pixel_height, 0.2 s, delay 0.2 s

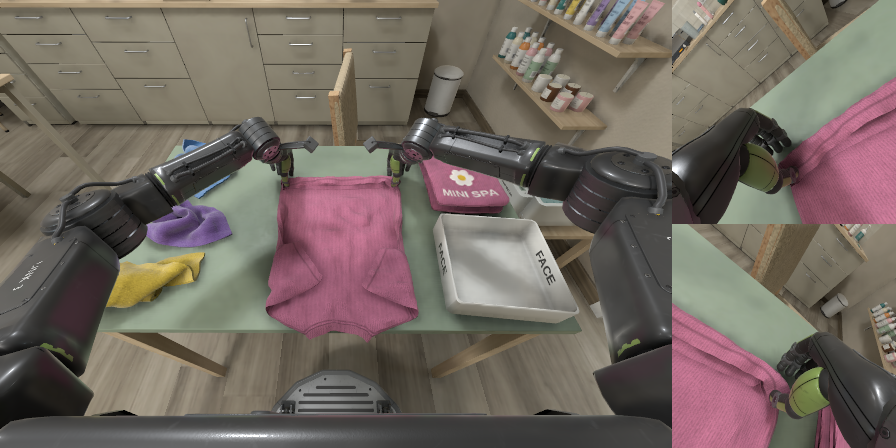R 162 494 552, 0 100 0, 2 0 100, 28, tips 15 26 124, 21 68 125, 4 69 125, -13 69 121, -27 71 109. L -138 494 553, 0 100 0, -1 0 -100, 28, tips 15 -26 125, 21 -69 126, 4 -68 125, -12 -69 122, -27 -71 109. Base. Head 0 52. Camera 521, 0 79 61, 100 0 0

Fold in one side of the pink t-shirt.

R393175036500497500504t500498500i500502500m500502500r500502500l500502500 L286173038500503500504t500502500i500498500m500497500r500497500l500498500 B500500500
